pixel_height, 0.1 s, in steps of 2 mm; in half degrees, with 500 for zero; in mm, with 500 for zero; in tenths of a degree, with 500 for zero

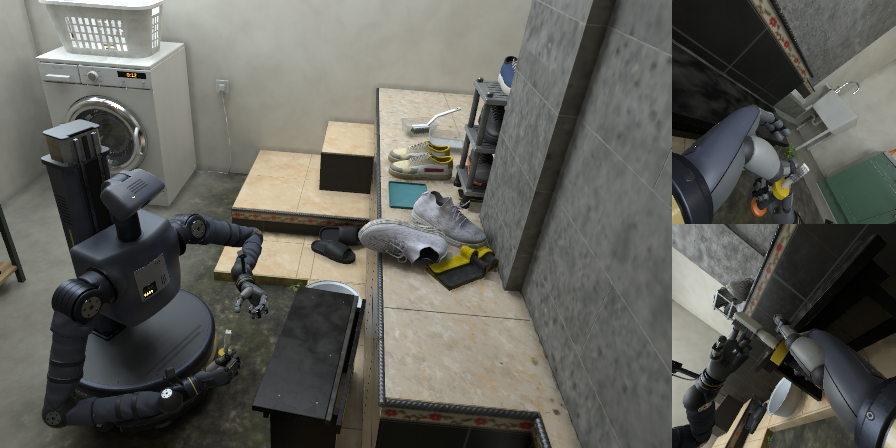R -266 1182 1123, 27 -13 95, 95 -13 -29, 0, tips 70 95 77, 23 55 93, 5 45 87, -12 44 81, -29 47 74. L -216 1062 1171, -25 0 -97, -97 0 25, 37, tips 15 -21 124, 24 -72 125, 7 -72 125, -10 -41 66, -21 -39 60. Base. Camera 1564, 3 53 85, 100 -6 0

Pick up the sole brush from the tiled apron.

R228344203500500500500t495501503i499497495m500499496r500499497l500499498 L245305263500500500499t501500500i500500500m500501500r500500500l500500499
